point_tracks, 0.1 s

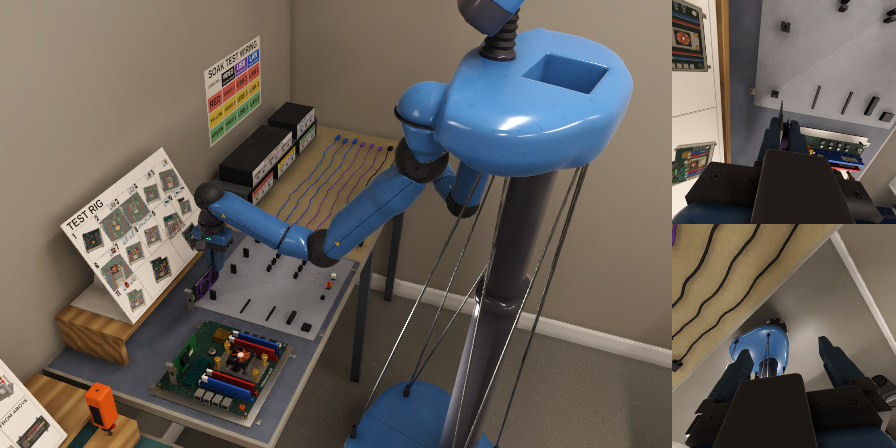R 269 -128 2080, -5 82 58, 77 -33 55, 94. L -331 111 1603, -5 81 59, 94 23 -24, 15. Base. Camera 1178, 5 -82 -58
0: (414.7, 157.5, 2.011)
1: (398.9, 191.9, 2.049)
2: (421.3, 182.3, 2.111)
10: (211.2, 228.4, 1.532)
11: (220.2, 264.9, 1.598)
12: (208.9, 261.8, 1.607)
base: (0.000, 0.000, 0.000)

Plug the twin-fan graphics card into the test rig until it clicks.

0: (414.9, 157.5, 2.011)
1: (399.1, 191.9, 2.049)
2: (421.4, 182.3, 2.111)
10: (203.0, 237.0, 1.479)
11: (209.9, 274.0, 1.546)
12: (203.1, 272.0, 1.551)
